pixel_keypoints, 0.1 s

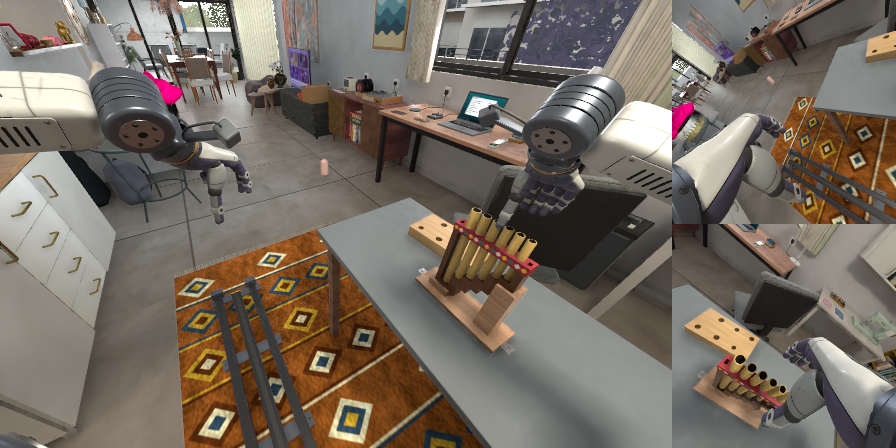R 349 -21 478, -4 76 65, 83 -34 45, 89, tips 15 -6 124, 21 98 125, 4 98 125, -12 100 121, -28 98 105. L -207 -46 494, 0 77 64, -16 63 -76, 89, tips 14 5 125, 23 -99 125, 7 -99 125, -10 -40 66, -22 -39 59. Base. Camera 1360, 0 -79 -62

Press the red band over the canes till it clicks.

R740385365676501379708469397t500500500i500500500m500500500r500500500l500500500 L378378499381491494410442503t500500500i500500501m500500500r500500500l500500500 B500500500
